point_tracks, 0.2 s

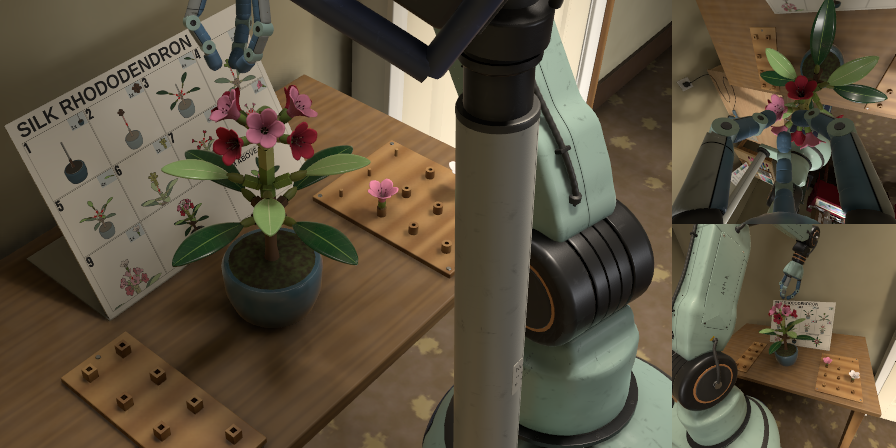R -125 -198 1185, -8 96 26, 93 -2 36, 21, tips 0 -19 147, 16 9 146, -16 10 146. Base. Camera 1016, 0 -75 -66
0: (235.6, -45.7, 1.153)
1: (213.8, 57.1, 1.178)
2: (247.4, 58.3, 1.192)
3: (0.000, -0.019, 0.147)
4: (0.016, 0.009, 0.146)
5: (-0.016, 0.010, 0.146)
base: (0.000, 0.000, 0.000)

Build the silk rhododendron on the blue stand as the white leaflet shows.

0: (256.5, -44.6, 1.183)
1: (224.4, 54.4, 1.216)
2: (279.0, 54.9, 1.237)
3: (0.000, -0.033, 0.147)
4: (0.028, 0.017, 0.146)
5: (-0.029, 0.016, 0.146)
